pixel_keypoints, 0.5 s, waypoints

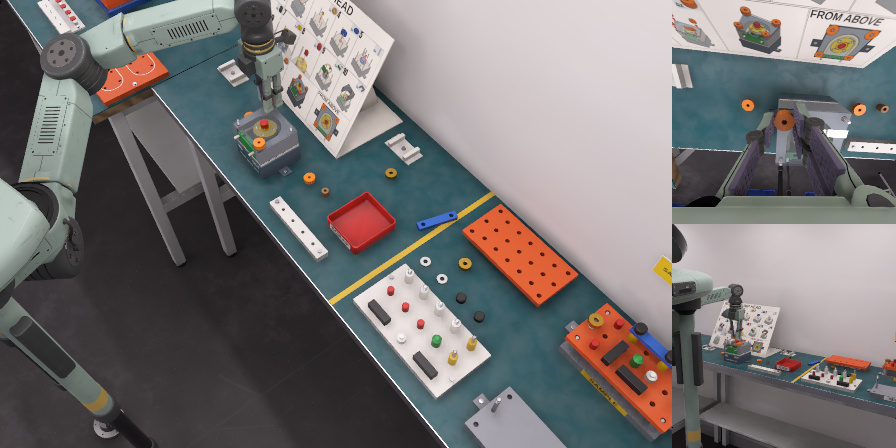R -148 -274 1418, 3 56 83, 65 62 -44, 23. Base. Camera 1144, -3 -56 -83

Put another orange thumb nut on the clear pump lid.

R425250501435304501427321501 B500500500
